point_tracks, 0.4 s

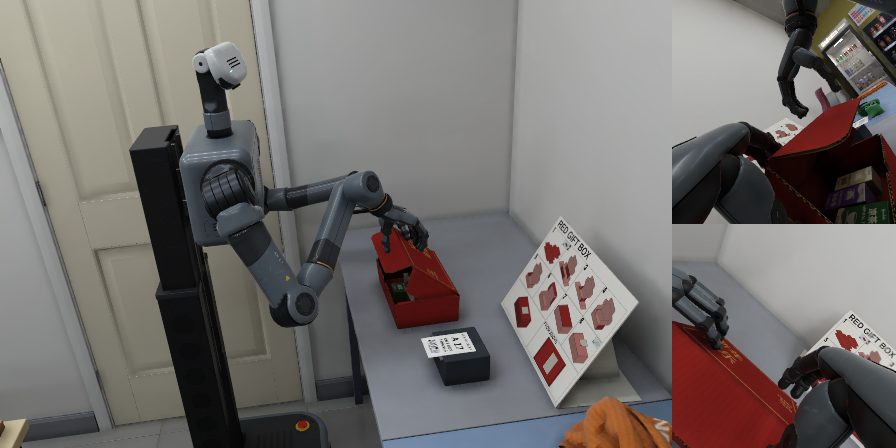R 178 57 1644, 7 90 43, 97 -16 18, 66, tips 16 5 124, 27 88 125, 6 89 125, -16 89 121. L 195 48 1824, 40 90 -19, -41 36 84, 67, tips 16 -5 124, 28 -90 125, 6 -88 125, -16 -85 121. Base. Camera 1770, -8 -90 -43
0: (400.4, 203.4, 1.592)
1: (385.9, 246.8, 1.636)
2: (416.5, 241.5, 1.652)
3: (0.016, 0.005, 0.124)
4: (0.027, 0.088, 0.125)
5: (0.006, 0.089, 0.125)
6: (-0.016, 0.089, 0.121)
10: (383.9, 203.1, 1.846)
11: (393.4, 243.8, 1.860)
12: (408.0, 233.9, 1.787)
13: (0.016, -0.005, 0.124)
14: (0.028, -0.090, 0.125)
15: (0.006, -0.088, 0.125)
16: (-0.016, -0.085, 0.121)
base: (0.000, 0.000, 0.000)

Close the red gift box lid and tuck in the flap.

0: (400.2, 202.8, 1.605)
1: (383.5, 245.0, 1.650)
2: (414.8, 242.4, 1.660)
3: (0.017, 0.006, 0.124)
10: (383.9, 203.4, 1.846)
11: (394.7, 243.2, 1.853)
12: (406.6, 235.1, 1.793)
13: (0.016, -0.008, 0.124)
14: (0.028, -0.087, 0.125)
15: (0.006, -0.087, 0.125)
16: (-0.016, -0.083, 0.121)
